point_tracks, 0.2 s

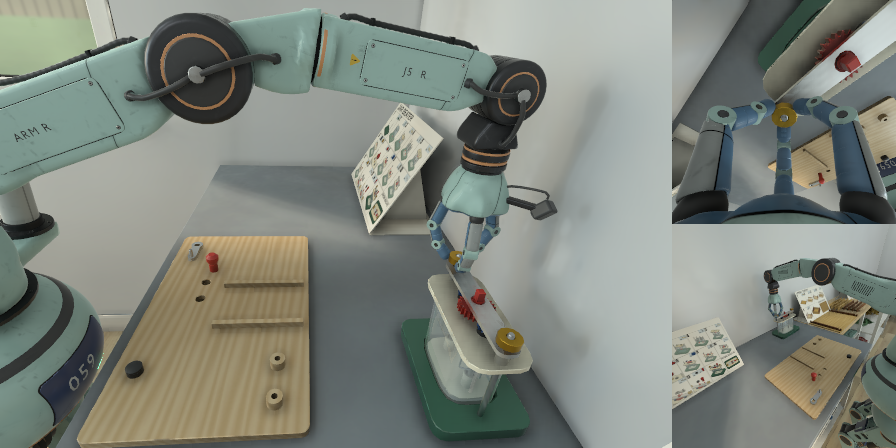R 195 52 566, -4 87 50, -93 15 -33, 25, tips 0 -20 145, 18 10 146, -18 10 146. Base. Camera 492, 4 -87 -49
0: (476.0, 185.9, 0.506)
1: (469.9, 253.2, 0.573)
2: (446.5, 258.2, 0.558)
3: (0.000, -0.020, 0.145)
4: (0.018, 0.010, 0.146)
5: (-0.018, 0.010, 0.146)
base: (0.000, 0.000, 0.000)

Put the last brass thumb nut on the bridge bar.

0: (475.8, 186.6, 0.507)
1: (471.1, 253.4, 0.574)
2: (445.0, 259.1, 0.558)
3: (0.000, -0.024, 0.145)
4: (0.021, 0.011, 0.146)
5: (-0.021, 0.011, 0.146)
